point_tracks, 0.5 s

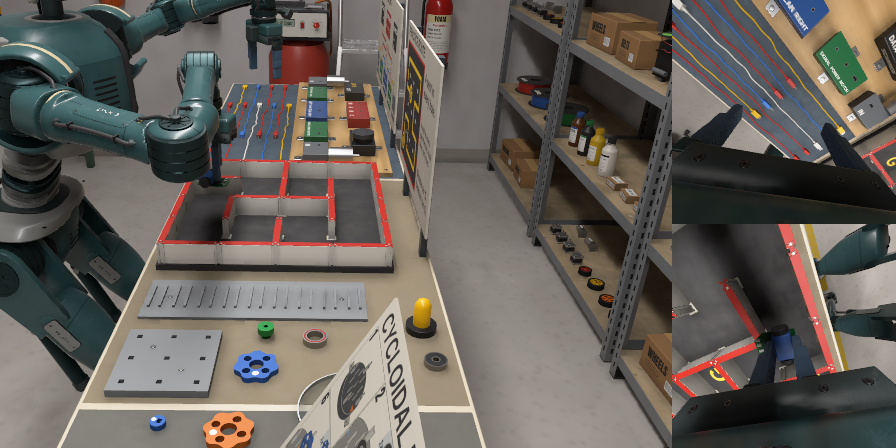R -253 -100 1303, -2 90 44, -99 -10 14, 23. L -187 -406 1724, -3 89 45, 59 38 -71, 110. Base. Camera 1448, 3 -89 -45
0: (203.7, 113.9, 1.250)
1: (217.9, 173.5, 1.300)
2: (197.1, 171.7, 1.306)
10: (262.8, 21.0, 1.670)
11: (276.8, 73.5, 1.677)
12: (251.4, 63.2, 1.770)
base: (0.000, 0.000, 0.000)

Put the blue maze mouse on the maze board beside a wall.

0: (207.2, 97.2, 1.359)
1: (215.4, 152.0, 1.413)
2: (206.1, 151.7, 1.413)
10: (262.7, 21.2, 1.670)
11: (276.7, 73.7, 1.678)
12: (251.4, 63.3, 1.771)
